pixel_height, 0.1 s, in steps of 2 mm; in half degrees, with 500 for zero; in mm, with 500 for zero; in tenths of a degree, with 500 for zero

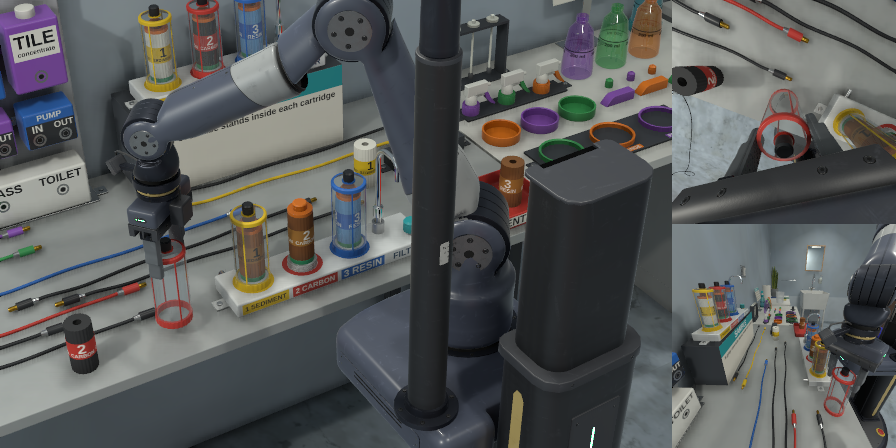R -273 1010 1347, 0 100 0, 36 0 93, 56. Base. Camera 1949, -1 58 82, 100 2 0

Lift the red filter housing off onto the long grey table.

R167265461500500500491 B500500500
